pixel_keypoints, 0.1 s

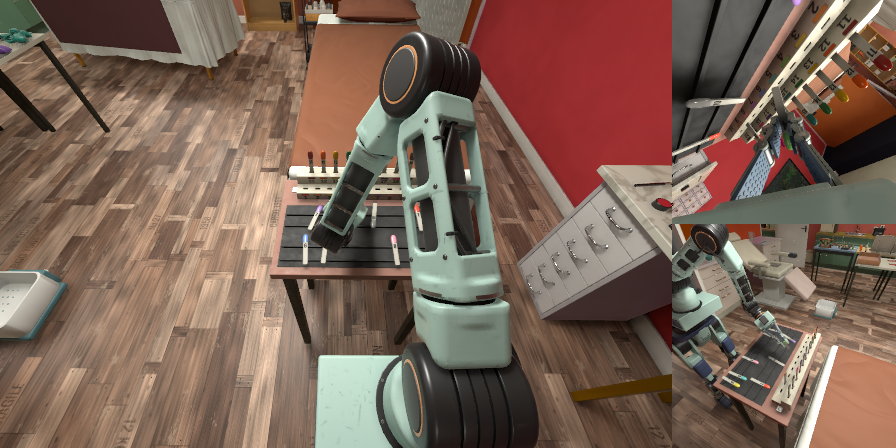R 71 -107 838, 30 -46 83, -77 -63 -7, 13. Base. Camera 713, 0 -61 -80

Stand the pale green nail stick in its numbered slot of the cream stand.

R508468509520444506513438507 B500500500
